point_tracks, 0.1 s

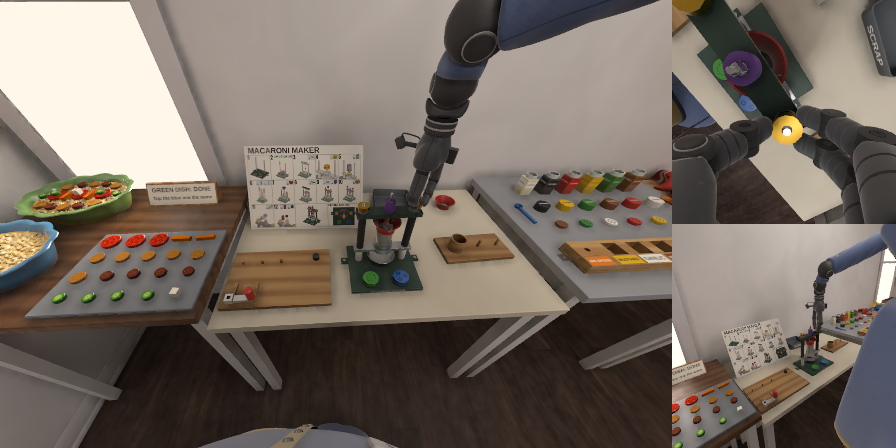R 211 -59 584, 0 74 68, 56 -56 61, 20, tips 0 -22 176, 15 21 178, -15 21 178. Head 8 42. Camera 587, 0 -74 -67
0: (429.2, 157.3, 0.503)
1: (413.3, 204.2, 0.572)
2: (418.5, 196.6, 0.596)
3: (0.000, -0.022, 0.176)
4: (0.015, 0.021, 0.178)
5: (-0.015, 0.021, 0.178)
head: (0.139, 0.730)

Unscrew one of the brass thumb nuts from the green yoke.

0: (429.0, 155.5, 0.501)
1: (411.3, 202.4, 0.571)
2: (420.1, 195.6, 0.593)
3: (0.000, -0.024, 0.176)
4: (0.015, 0.023, 0.178)
5: (-0.015, 0.023, 0.178)
